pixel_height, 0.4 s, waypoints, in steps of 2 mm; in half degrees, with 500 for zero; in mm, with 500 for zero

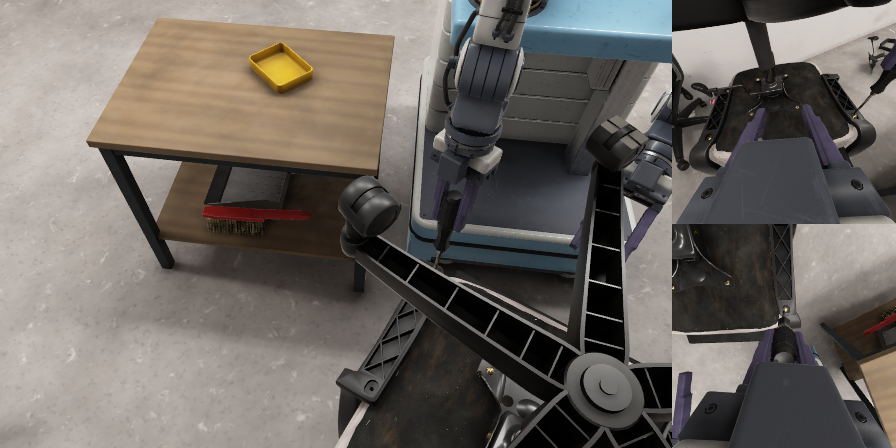R 161 626 464, -4 99 -13, -75 6 66, 27. L 369 637 410, -55 42 -72, -79 0 61, 50. Camera 1288, -1 81 59, 100 1 0

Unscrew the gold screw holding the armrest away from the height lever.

R444214330500503499473 L597250325
